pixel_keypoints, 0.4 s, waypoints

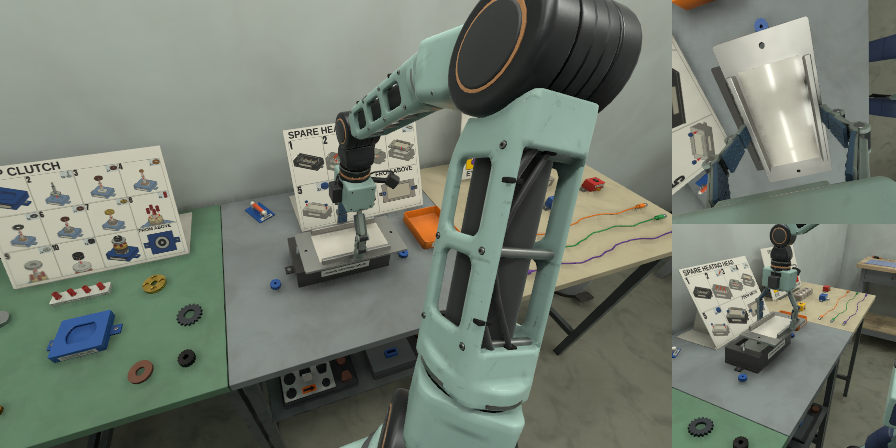R 34 33 745, -2 74 67, 30 65 -70, 111. Base. Camera 649, 0 -74 -67

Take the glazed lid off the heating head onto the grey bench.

R543500424528530432548589432
